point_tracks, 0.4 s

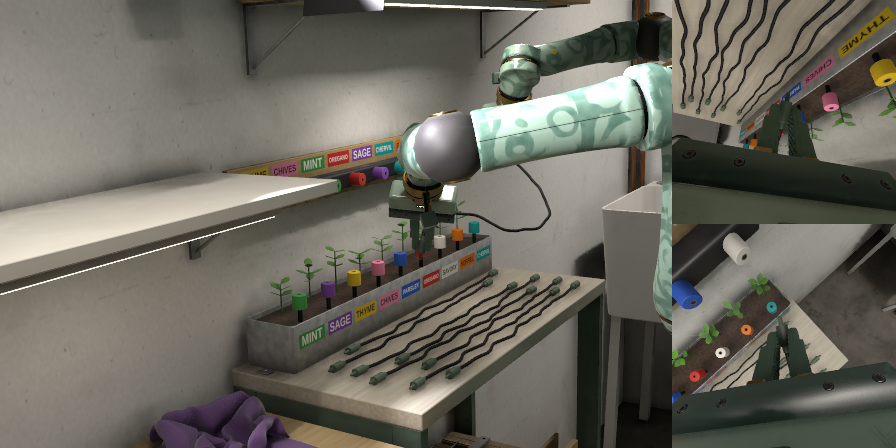R 344 -148 1814, -7 75 65, 90 -23 37, 12. L 152 32 1532, 5 72 69, -98 -10 18, 12. Base. Camera 1362, -4 -98 -20
0: (510.8, 103.9, 1.735)
1: (492.9, 153.8, 1.808)
2: (505.4, 150.8, 1.820)
10: (422.5, 190.1, 1.449)
11: (412.2, 239.9, 1.535)
12: (430.0, 241.8, 1.529)
base: (0.000, 0.000, 0.000)

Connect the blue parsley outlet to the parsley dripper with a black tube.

0: (502.8, 97.4, 1.748)
1: (483.1, 147.5, 1.816)
2: (489.2, 145.0, 1.828)
10: (425.0, 197.3, 1.482)
11: (416.7, 231.2, 1.587)
12: (427.7, 231.7, 1.585)
